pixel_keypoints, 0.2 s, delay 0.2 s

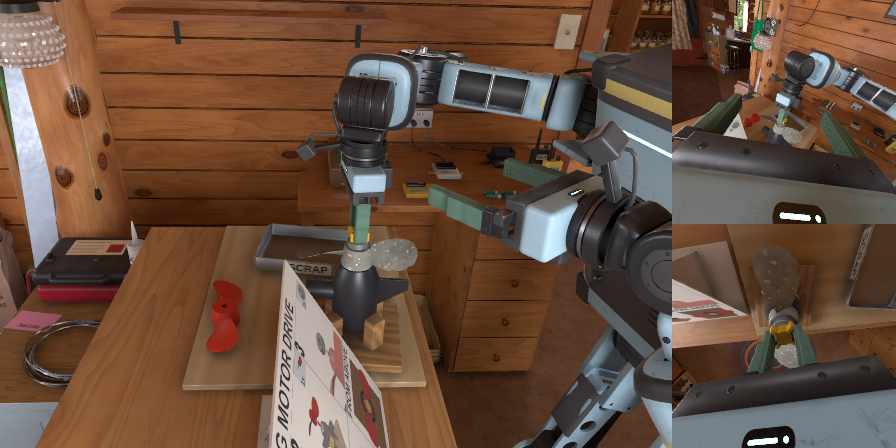R 37 9 832, -3 87 49, -15 -49 86, 27. L 153 -44 551, -59 -35 73, 81 -29 51, 110. Camera 658, 3 -87 -49

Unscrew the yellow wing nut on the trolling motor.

R526404500531521496513493506 L746496500
